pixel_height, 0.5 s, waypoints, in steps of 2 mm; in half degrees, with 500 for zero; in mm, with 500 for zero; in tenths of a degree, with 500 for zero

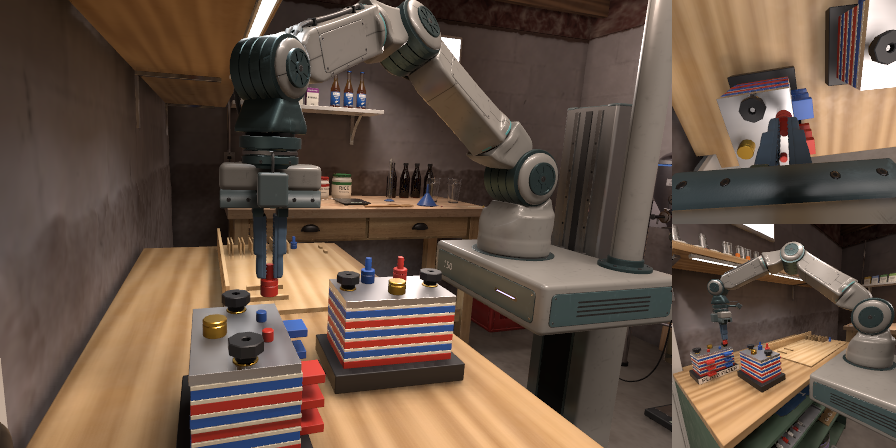R -74 140 490, 0 100 0, 97 0 23, 8. Base. Camera 1180, 1 17 99, 100 -4 0

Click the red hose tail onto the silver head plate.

R263287518500493501492 B500500500
